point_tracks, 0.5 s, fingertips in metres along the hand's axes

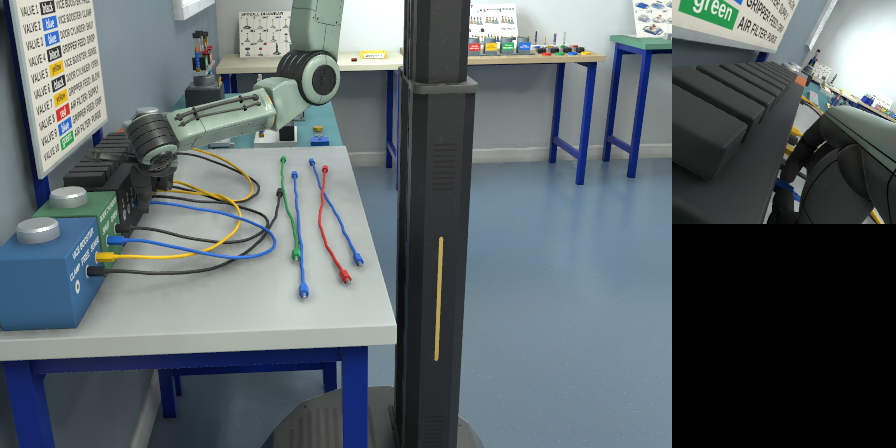R -381 -40 1439, -20 78 59, -6 -61 79, 2, tips 22 41 129, 24 69 132, 8 55 75, -14 52 67. Base. Camera 1357, -1 -94 -35
0: (147.1, 152.5, 1.369)
1: (143.7, 206.2, 1.431)
2: (145.3, 199.8, 1.448)
3 thumb: (0.022, 0.041, 0.129)
4 index: (0.024, 0.069, 0.132)
5 middle: (0.008, 0.055, 0.075)
6 ring: (-0.014, 0.052, 0.067)
base: (0.000, 0.000, 0.000)

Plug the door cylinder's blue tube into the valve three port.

0: (146.8, 152.6, 1.369)
1: (143.2, 207.6, 1.427)
2: (145.5, 198.6, 1.451)
3 thumb: (0.022, 0.036, 0.129)
4 index: (0.023, 0.077, 0.131)
5 middle: (0.008, 0.054, 0.083)
6 ring: (-0.014, 0.049, 0.075)
